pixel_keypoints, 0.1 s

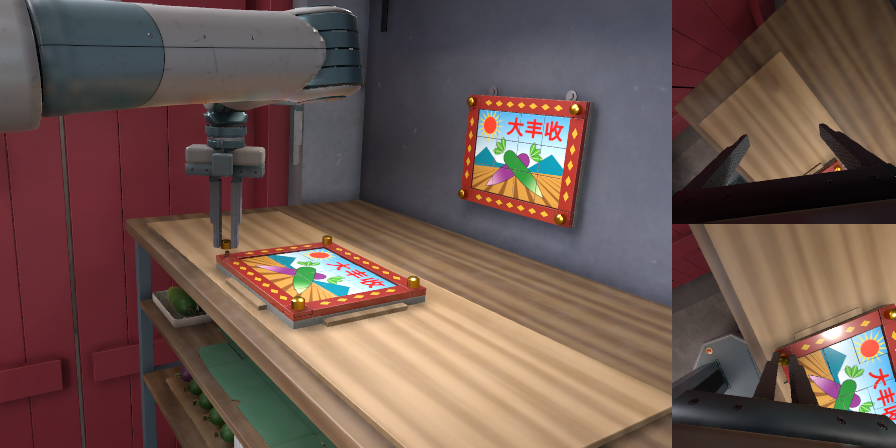R -195 29 1035, -4 97 24, 100 4 2, 19. L -158 -146 1291, -4 97 24, 100 3 2, 128. Base. Camera 350, 4 -97 -24

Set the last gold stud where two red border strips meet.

R391425500385524500397525500 L429319500463402500394399500 B500500500
